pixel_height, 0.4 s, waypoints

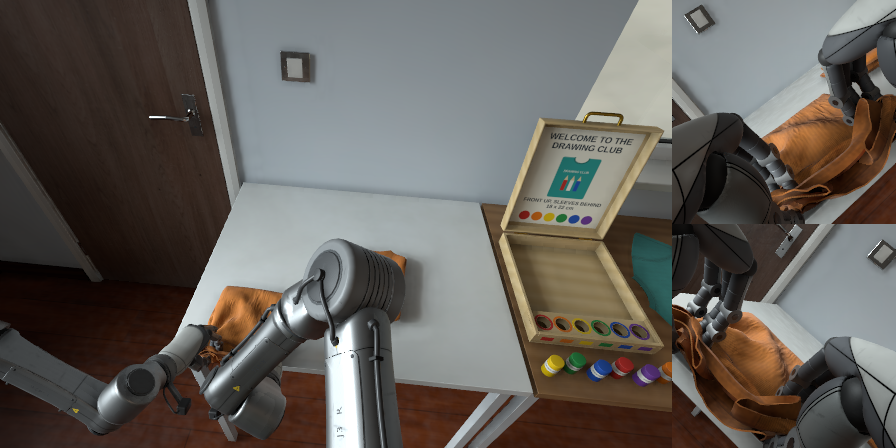R -136 837 407, 0 94 34, -12 -34 93, 16, tips 16 34 134, 25 66 135, 6 66 135, -11 61 131. L -259 836 418, 16 94 31, -29 35 -89, 12, tips 16 -35 134, 25 -62 135, 6 -65 135, -12 -58 131. Base. Camera 863, 3 70 72, 100 -4 0

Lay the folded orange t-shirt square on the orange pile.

R264356022488500501499t500501500i500500500m500499500r500500500 L213350024493499505498t500500500i500501500m500501500r500501500 B500500500
